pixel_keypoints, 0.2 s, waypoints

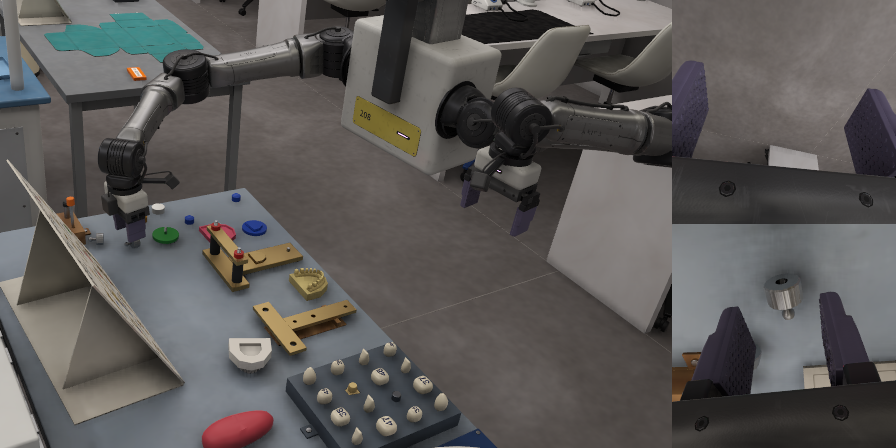R -440 9 1608, -6 82 57, 65 46 -61, 46. L 265 -20 1257, -13 85 52, -67 -46 58, 94. Base. Camera 948, 13 -85 -52

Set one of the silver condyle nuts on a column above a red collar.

R294454515291513514306535514 L674385500 B500500500
